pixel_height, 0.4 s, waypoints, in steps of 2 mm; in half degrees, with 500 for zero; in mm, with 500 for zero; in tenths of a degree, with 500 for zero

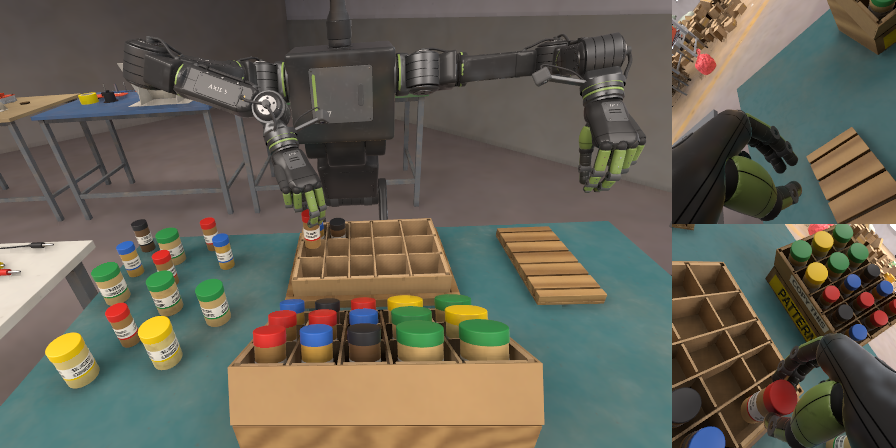R -80 375 664, 0 100 0, 46 0 -89, 29, tips 14 24 124, 25 69 125, 6 69 125, -10 43 56, -22 42 51. L 438 312 617, -1 100 0, 5 0 100, 15, tips 15 -32 124, 24 -62 126, 7 -62 125, -10 -41 66, -21 -39 59. Base. Camera 1317, -4 51 86, 100 7 0

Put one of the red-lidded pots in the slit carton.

R310236444496500498486t501511497i499494498m500495499r499500500l501499500 L588181502500500500499t500500500i500499500m501500499r500500499l501500500 B500500499
